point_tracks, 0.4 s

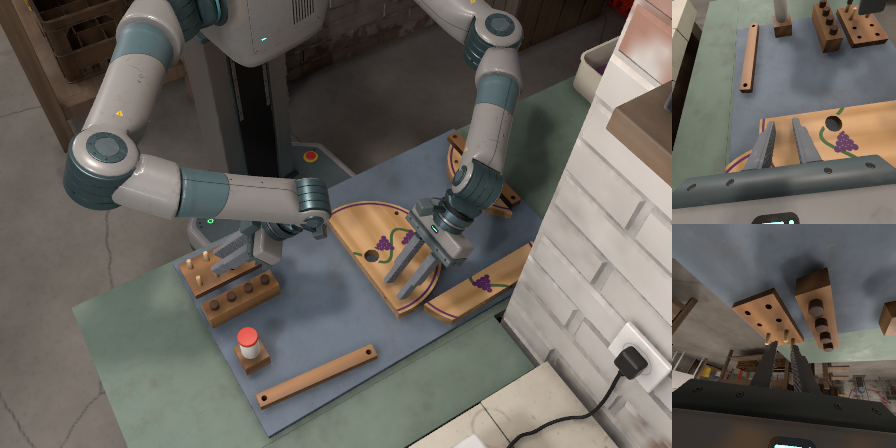R -224 71 1308, -69 41 60, -1 82 -57, 26. L 120 118 1309, -49 72 49, -53 -69 49, 32. Base. Camera 1966, -1 -58 -81
0: (257.8, 234.6, 1.236)
1: (220.7, 249.5, 1.321)
2: (218.1, 269.6, 1.295)
10: (431.8, 240.2, 1.250)
11: (389.5, 274.3, 1.322)
12: (404.7, 294.0, 1.296)
base: (0.000, 0.000, 0.000)

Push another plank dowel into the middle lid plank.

0: (255.7, 237.2, 1.243)
1: (217.6, 252.8, 1.326)
2: (215.8, 272.8, 1.299)
10: (426.7, 248.1, 1.272)
11: (385.5, 280.4, 1.345)
12: (400.3, 300.2, 1.320)
